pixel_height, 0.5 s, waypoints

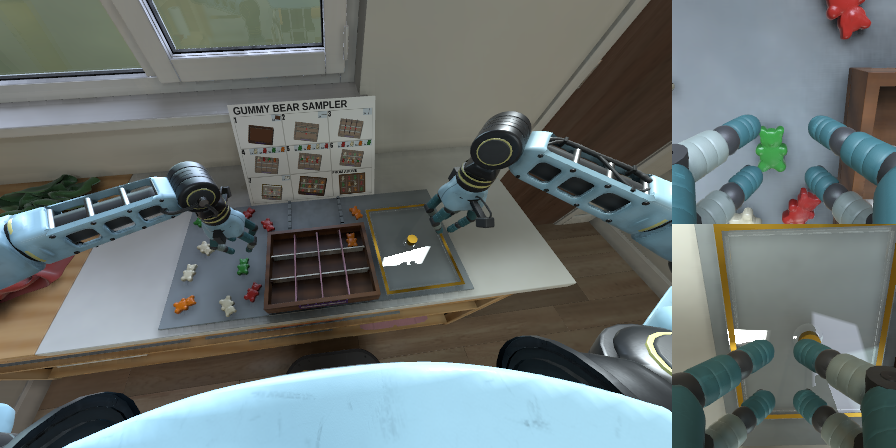R 253 434 301, 0 100 0, -99 0 -11, 11, tips 19 -13 131, 19 14 131, -19 14 131, -19 -14 131. L -248 508 286, 0 100 5, 99 0 12, 28, tips 18 22 131, 19 -22 131, -19 -22 131, -19 22 131. Base. Camera 593, 0 83 56, 100 0 0

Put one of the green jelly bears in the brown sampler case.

R442221159500500500501t500500500i500499500m500500500r500500500 L242253027498499500500t500500500i500501501m500500500r500499500 B500500500
